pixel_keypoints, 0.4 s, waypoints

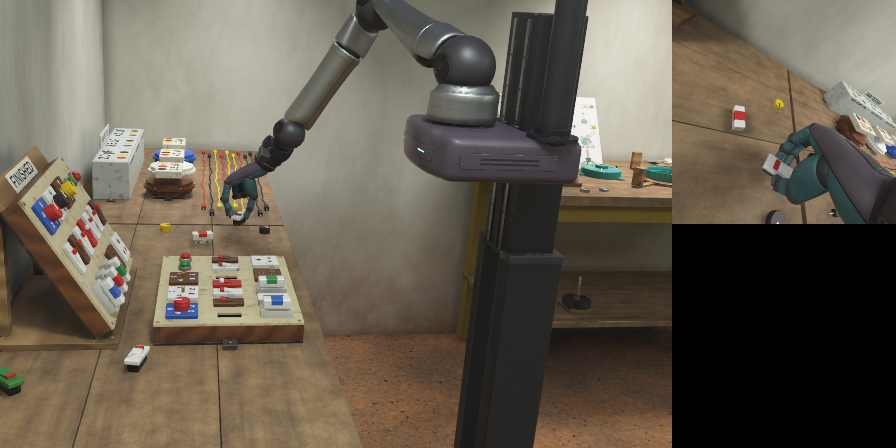R -237 -27 1814, -6 96 28, -97 -13 21, 19, tips 15 30 124, 24 64 125, 6 63 125, -10 40 62, -21 40 56. Base. Camera 559, 6 -96 -28

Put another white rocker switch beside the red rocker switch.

R403399445406476445397473447t501516495i499491498m500491497r500500496l500500497 B500500500
